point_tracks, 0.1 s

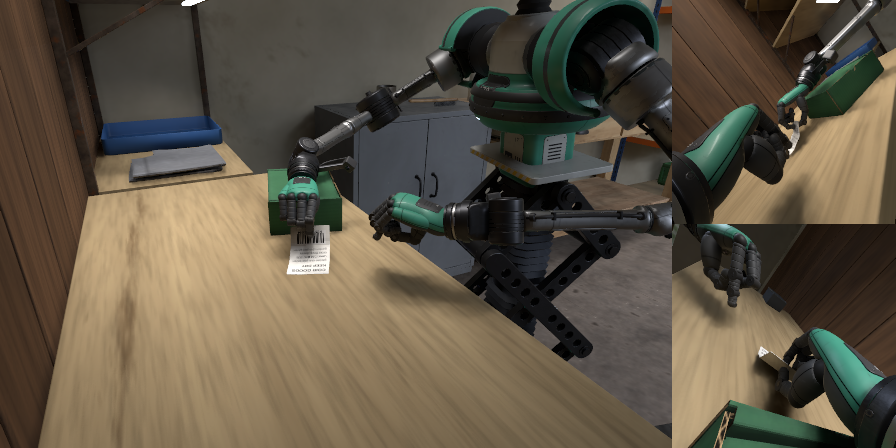R -53 31 848, 2 99 -11, 1 -11 -99, 0, tips 18 39 106, 19 50 108, 6 44 72, -10 40 63, -21 39 57. L 77 21 792, -60 56 58, 67 74 -3, 0, tips 21 -44 80, 18 -48 125, 6 -44 74, -10 -40 66, -22 -38 60. Base. Camera 1241, -1 -92 -40
0: (307.1, 177.6, 0.861)
1: (308.0, 239.2, 0.858)
2: (307.4, 238.5, 0.838)
3: (0.018, 0.039, 0.106)
4: (0.019, 0.050, 0.108)
5: (0.006, 0.044, 0.072)
6: (-0.010, 0.040, 0.063)
7: (-0.021, 0.039, 0.057)
10: (425.5, 195.2, 0.722)
11: (381.5, 239.0, 0.791)
12: (374.1, 230.8, 0.792)
13: (0.021, -0.044, 0.080)
14: (0.018, -0.048, 0.125)
15: (0.006, -0.044, 0.074)
16: (-0.010, -0.040, 0.066)
17: (-0.022, -0.038, 0.060)
base: (0.000, 0.000, 0.000)

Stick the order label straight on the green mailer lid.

0: (306.8, 175.6, 0.857)
1: (307.8, 237.5, 0.852)
2: (307.3, 236.5, 0.833)
3: (0.019, 0.050, 0.099)
4: (0.022, 0.039, 0.100)
5: (0.006, 0.044, 0.069)
6: (-0.010, 0.040, 0.061)
7: (-0.020, 0.040, 0.055)
10: (425.5, 195.2, 0.722)
11: (381.5, 239.1, 0.791)
12: (374.0, 230.8, 0.792)
13: (0.021, -0.044, 0.081)
16: (-0.010, -0.040, 0.067)
